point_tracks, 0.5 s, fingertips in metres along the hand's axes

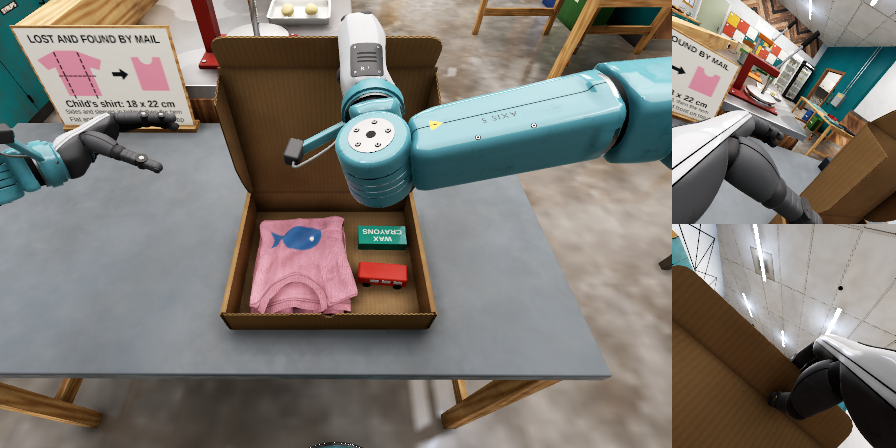R 24 -227 455, 0 -36 93, 0 -93 -36, 2, tips 15 37 124, 21 57 124, 4 52 125. L -280 -132 533, 96 7 27, 12 78 -61, 96, tips 15 12 123, 21 -106 124, 4 -106 125. Base. Head 0 52. Camera 560, 0 -62 -79
0: (357.7, 45.8, 0.343)
1: (352.4, 66.6, 0.459)
2: (352.7, 48.5, 0.451)
3 thumb: (0.015, 0.037, 0.124)
4 index: (0.021, 0.057, 0.124)
5 middle: (0.004, 0.052, 0.125)
10: (73.3, 129.9, 0.500)
11: (153.0, 165.5, 0.498)
12: (168.0, 119.9, 0.569)
13 thumb: (0.015, 0.012, 0.123)
14 index: (0.021, -0.106, 0.124)
15 middle: (0.004, -0.106, 0.125)
base: (0.000, 0.000, 0.000)
head: (0.001, 0.908)

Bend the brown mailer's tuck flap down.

0: (355.8, 77.4, 0.370)
1: (351.9, 64.8, 0.472)
2: (352.3, 49.1, 0.461)
3 thumb: (0.016, 0.051, 0.119)
4 index: (0.021, 0.053, 0.123)
5 middle: (0.004, 0.046, 0.122)
10: (73.4, 130.1, 0.501)
11: (153.0, 165.6, 0.498)
12: (168.0, 120.1, 0.569)
13 thumb: (0.015, 0.011, 0.124)
14 index: (0.021, -0.107, 0.124)
